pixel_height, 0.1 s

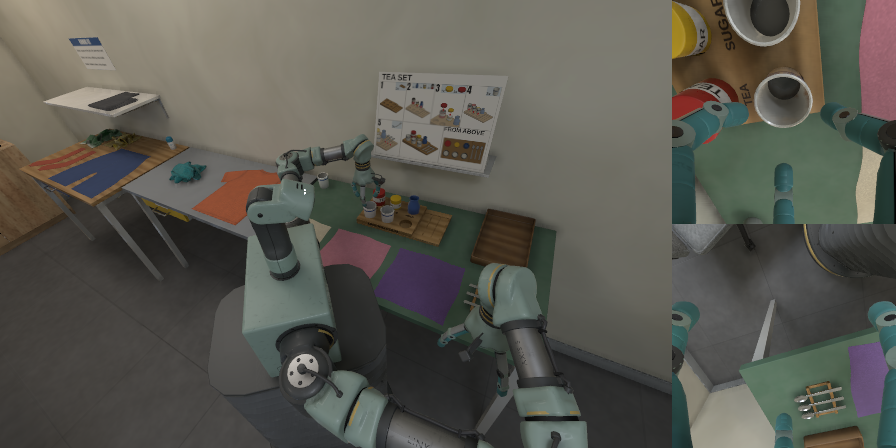R 238 695 312, 0 100 0, -18 0 98, 142, tips 0 -82 147, 71 41 147, -71 41 147. L 30 775 1032, 1 100 1, -20 1 -98, 68, tips 0 42 146, 36 -21 146, -36 -21 146. Base. Camera 892, -8 66 75, 99 13 0

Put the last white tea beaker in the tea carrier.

R479351197 L358194119502484497501t500500500i500500500m500500500 B500500500
